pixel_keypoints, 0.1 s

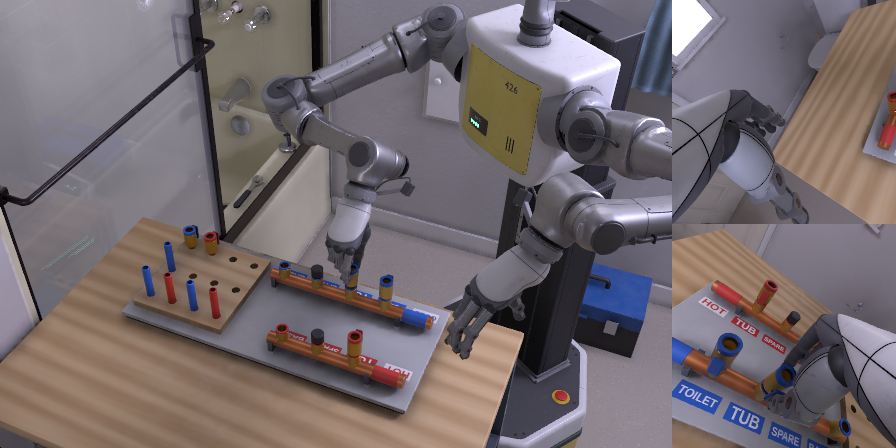R 31 95 1623, 0 78 63, -46 56 -69, 18, tips 15 26 134, 17 72 135, 7 49 68, -11 47 60. L 231 156 1251, 0 76 65, 86 -34 39, 104, tips 9 10 133, 25 -112 135, 6 -113 135, -11 -113 131. Base. Camera 1230, 0 -76 -64

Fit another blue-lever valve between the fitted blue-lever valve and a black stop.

R515512508517575504512585511t505541483i508459480m500499501r500499500 L657566500678628500616673500 B500500500
